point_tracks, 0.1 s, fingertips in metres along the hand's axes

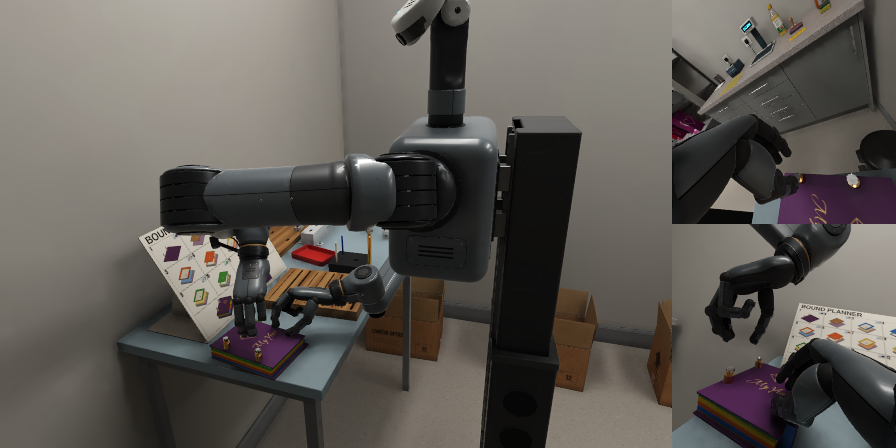R -123 240 1034, -56 82 -5, -82 -55 13, 18, tips 17 30 122, 25 65 125, 6 65 125, -13 40 66. L -184 212 937, 4 93 36, -6 -36 93, 27, tips 17 -25 124, 25 -69 124, 6 -69 125, -13 -40 67. Base. Camera 639, -5 -93 -35
0: (311.6, 283.0, 1.040)
1: (289.2, 330.4, 1.031)
2: (275.9, 320.8, 1.036)
3 thumb: (0.017, 0.030, 0.122)
4 index: (0.025, 0.065, 0.125)
5 middle: (0.006, 0.065, 0.125)
6 ring: (-0.013, 0.040, 0.066)
10: (241.5, 272.8, 0.894)
11: (249.6, 317.1, 0.959)
12: (247.0, 329.7, 0.915)
13 thumb: (0.017, -0.025, 0.124)
14 index: (0.025, -0.069, 0.124)
15 middle: (0.006, -0.069, 0.125)
16 ring: (-0.013, -0.040, 0.067)
base: (0.000, 0.000, 0.000)

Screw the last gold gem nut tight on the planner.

0: (312.1, 285.9, 1.043)
1: (294.5, 336.5, 1.033)
2: (272.7, 321.0, 1.041)
3 thumb: (0.010, 0.005, 0.124)
6 ring: (-0.013, 0.040, 0.067)
10: (227.7, 263.4, 0.903)
11: (235.7, 308.0, 0.968)
12: (234.4, 319.9, 0.925)
14 index: (0.026, -0.068, 0.124)
16 ring: (-0.013, -0.040, 0.066)
